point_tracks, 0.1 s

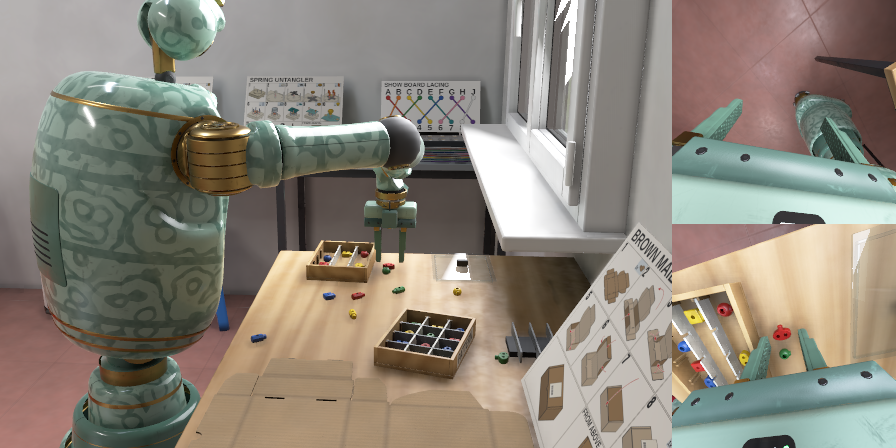R 120 71 1641, 1 96 29, 99 3 -13, 39. L -335 -96 1863, 1 96 29, 57 23 -79, 110. Base. Camera 574, -1 -96 -29
0: (389.7, 202.9, 1.607)
1: (375.7, 254.6, 1.645)
2: (402.5, 255.5, 1.637)
10: (199.3, 137.7, 1.829)
11: (213.6, 189.9, 1.812)
12: (191.6, 180.0, 1.915)
base: (0.000, 0.000, 0.000)

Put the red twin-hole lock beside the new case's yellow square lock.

0: (389.5, 208.9, 1.610)
1: (375.7, 260.5, 1.648)
2: (402.5, 261.3, 1.641)
10: (199.2, 137.6, 1.829)
11: (213.6, 189.8, 1.812)
12: (191.6, 180.0, 1.915)
